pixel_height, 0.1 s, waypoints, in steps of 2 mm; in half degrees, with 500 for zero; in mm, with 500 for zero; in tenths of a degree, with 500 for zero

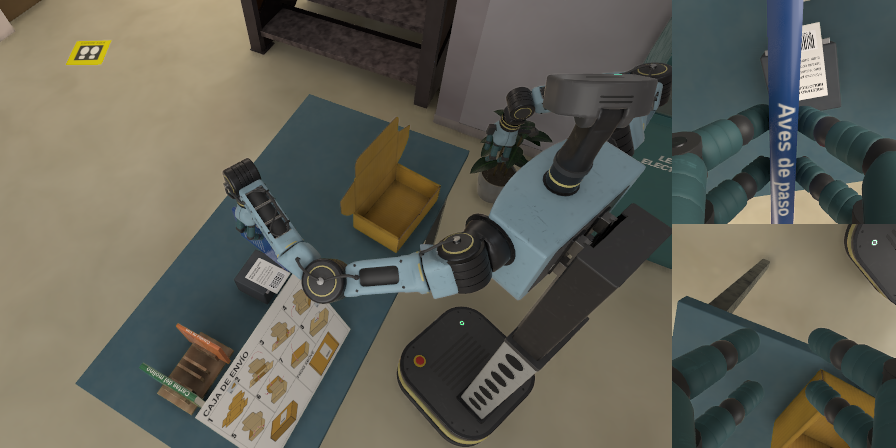R 453 1140 986, -7 99 8, -10 7 -99, 28, tips 19 -22 131, 19 22 131, -19 22 131, -19 -21 131. L -241 1046 660, 0 100 0, -64 0 -77, 8, tips 18 12 130, 19 -12 131, -19 -13 131, -19 12 130. Base. Camera 2121, -3 84 54, 100 4 0

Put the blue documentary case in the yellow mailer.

R493152490500500499501t500501499i500500500m500500500r500500500 L290228532499519502492t500487494i501523488m501522489r501480490 B500499500
